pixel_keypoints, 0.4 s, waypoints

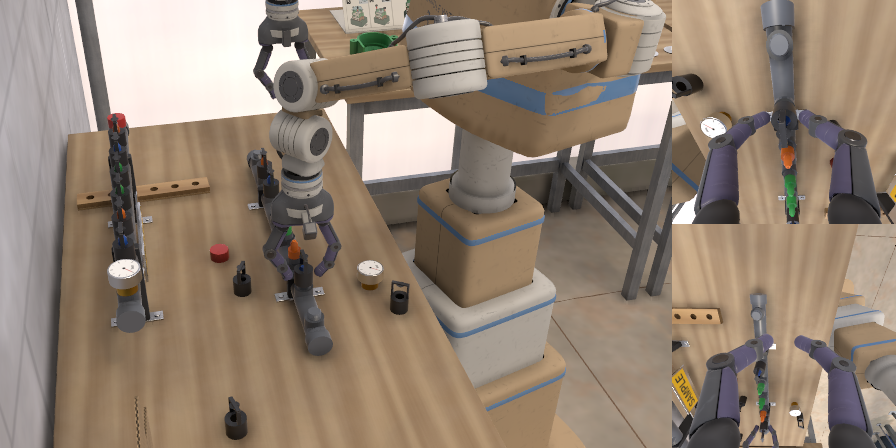R -98 -257 1555, 0 83 56, 97 -13 20, 24, tips 0 -21 146, 0 20 147. L -50 71 1256, -1 83 56, -98 11 -18, 33, tips 0 26 146, 0 -24 147. Base. Camera 840, 1 -83 -56

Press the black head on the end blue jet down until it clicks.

R446210500t500499500i500500500 L465465497448566497485558497t500501500i500498500 B500500500
